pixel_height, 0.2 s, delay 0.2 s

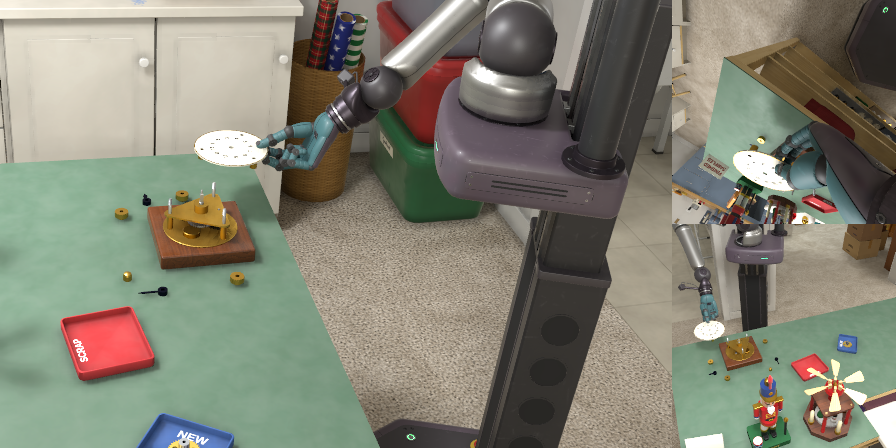R -41 857 1580, -97 5 -22, 5 100 2, 0, tips 15 43 124, 25 53 125, 6 53 125, -10 42 56, -22 42 51. Base. Camera 977, 6 54 84, 99 -11 0

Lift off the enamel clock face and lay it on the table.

R271170038500499500500t507543471i494479489m498478486r500500500l501499500 B500500500
